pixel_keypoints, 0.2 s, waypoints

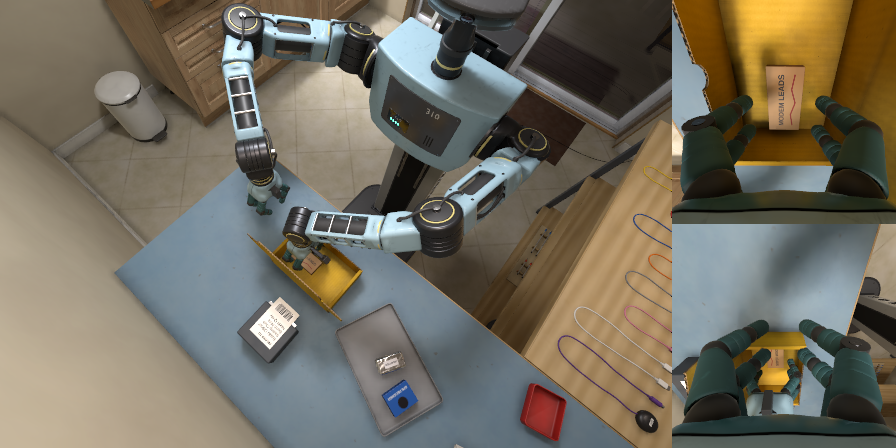R -182 -63 872, -4 38 92, 66 -69 31, 30, tips 19 -23 131, 19 23 131, -19 24 131, -19 -23 131. L -92 87 928, -4 38 92, -66 69 -31, 64, tips 19 40 131, 19 -40 131, -19 -41 131, -19 41 131. Base. Camera 963, 3 -38 -93

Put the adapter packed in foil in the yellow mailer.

R427432500427476498442455501t500499500i500500500m500500500r500500500 L465517467458553472477524470t500499500i500500500m500500500r500500500 B500500500
